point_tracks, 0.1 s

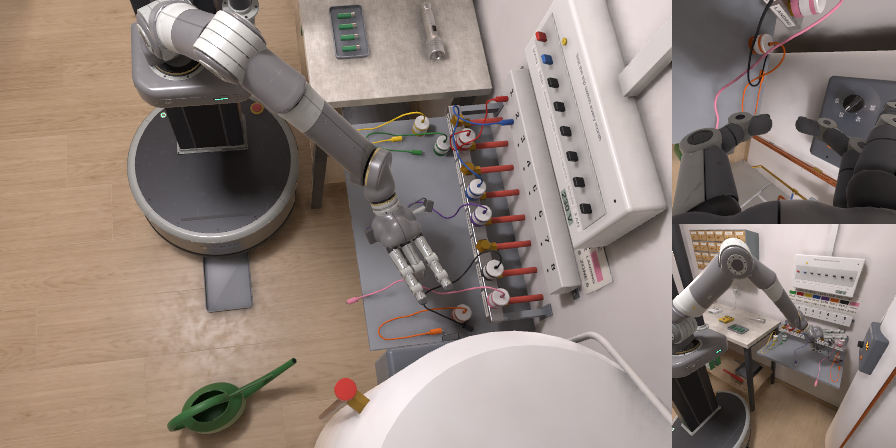R 175 117 1468, 37 85 38, 28 28 -92, 28, tips 0 -27 158, 30 125 157, 0 25 160, -30 125 157. Base. Camera 1597, 6 -31 -95
0: (394.8, 229.9, 1.423)
1: (408.4, 271.2, 1.490)
2: (416.8, 278.9, 1.446)
3: (0.000, -0.027, 0.158)
4: (0.030, 0.125, 0.157)
5: (0.000, 0.025, 0.160)
6: (-0.030, 0.125, 0.157)
base: (0.000, 0.000, 0.000)

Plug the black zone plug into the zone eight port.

0: (386.4, 237.6, 1.439)
1: (405.2, 276.8, 1.504)
2: (415.6, 282.2, 1.460)
3: (0.000, -0.026, 0.158)
5: (0.000, 0.024, 0.160)
